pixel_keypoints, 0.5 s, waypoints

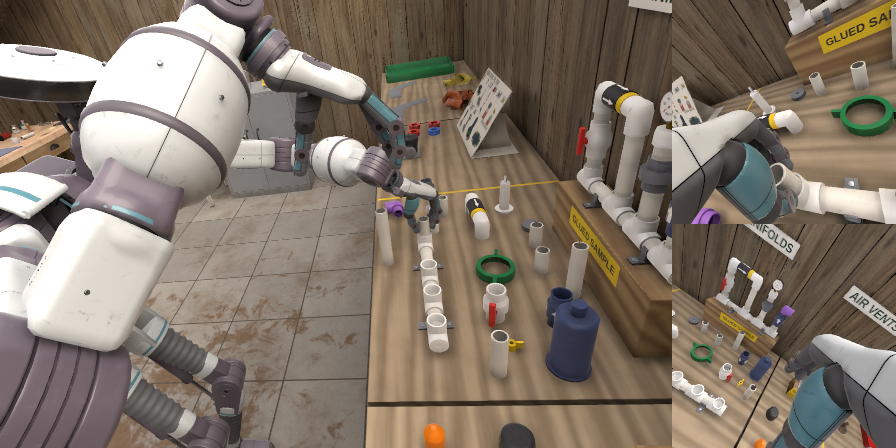R 15 -97 601, 18 84 52, 98 -11 -15, 119, tips 21 -14 152, 30 130 154, 6 130 155. L 255 2 1172, 19 83 52, -88 38 -29, 25, tips 22 -35 152, 33 -80 154, 9 -80 154. Base. Camera 757, -18 -84 -52

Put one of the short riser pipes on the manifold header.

R494280500 L582444499578503498593493500t500501500i499499500m500499500
